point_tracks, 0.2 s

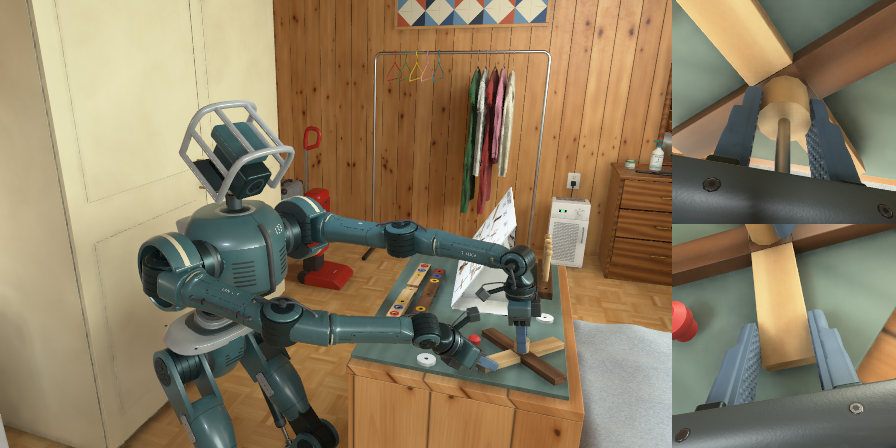R 345 314 1191, 76 43 49, 40 28 -87, 35. L 442 283 1224, 14 96 25, 38 -29 88, 32. Base. Camera 1544, -1 -95 -31
0: (451.2, 342.9, 1.132)
1: (477.3, 353.5, 1.215)
2: (493.0, 365.7, 1.167)
10: (519.0, 295.8, 1.194)
11: (522.2, 337.2, 1.248)
12: (520.8, 348.1, 1.201)
base: (0.000, 0.000, 0.000)

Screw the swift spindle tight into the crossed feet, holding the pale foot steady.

0: (451.1, 342.7, 1.133)
1: (482.3, 357.1, 1.200)
2: (488.0, 361.5, 1.182)
10: (518.9, 296.0, 1.194)
11: (521.8, 340.4, 1.234)
12: (521.2, 344.7, 1.216)
